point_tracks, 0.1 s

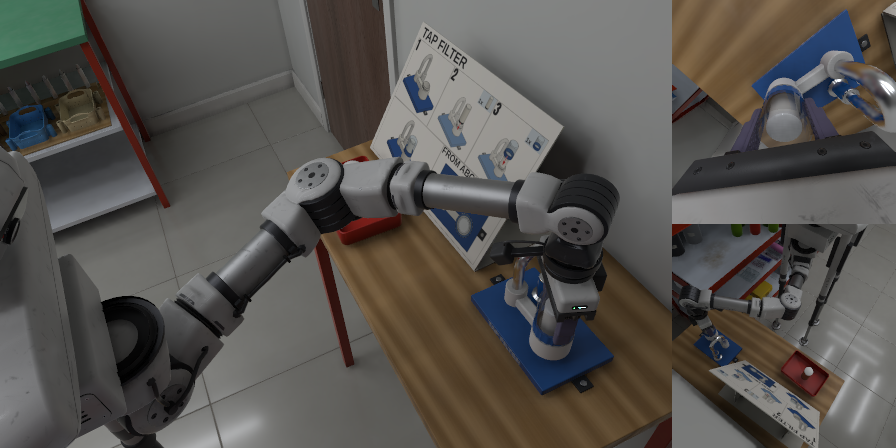R 317 134 814, 14 68 72, 1 -73 68, 57. Camera 840, -14 -68 -72
0: (568.1, 264.2, 0.727)
1: (561.7, 339.3, 0.788)
2: (548.1, 294.3, 0.840)

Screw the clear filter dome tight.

0: (568.2, 264.2, 0.727)
1: (563.0, 343.4, 0.784)
2: (547.1, 290.8, 0.845)
